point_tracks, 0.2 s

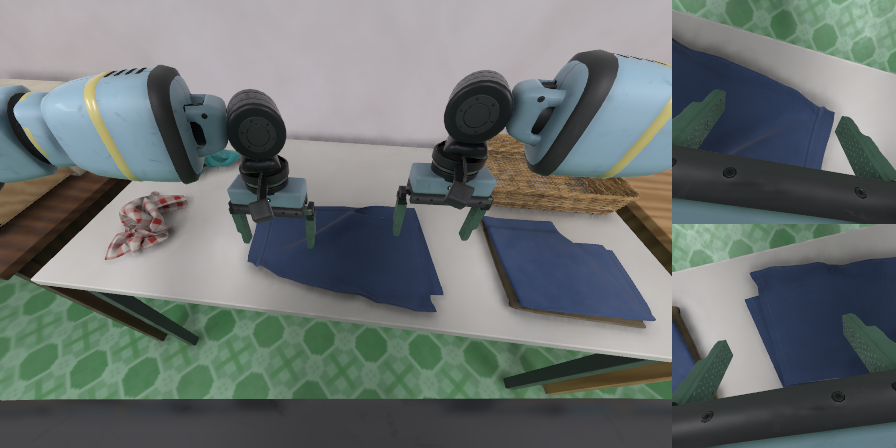R 172 11 429, 0 74 67, -100 -6 6, 110. L -107 26 444, -2 74 67, -100 -7 5, 110. Base. Head 0 50. Camera 541, 0 -64 -77
0: (451.8, 170.2, 0.349)
1: (466.7, 231.5, 0.425)
2: (393.4, 226.9, 0.433)
10: (266.7, 182.4, 0.363)
11: (243.8, 234.5, 0.447)
12: (312.2, 239.7, 0.441)
base: (0.000, 0.000, 0.000)
head: (-0.002, 0.872)

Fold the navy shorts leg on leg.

0: (451.7, 173.3, 0.350)
1: (466.3, 233.5, 0.427)
2: (393.4, 228.8, 0.436)
10: (266.1, 184.1, 0.366)
11: (243.7, 234.8, 0.451)
12: (311.4, 240.1, 0.445)
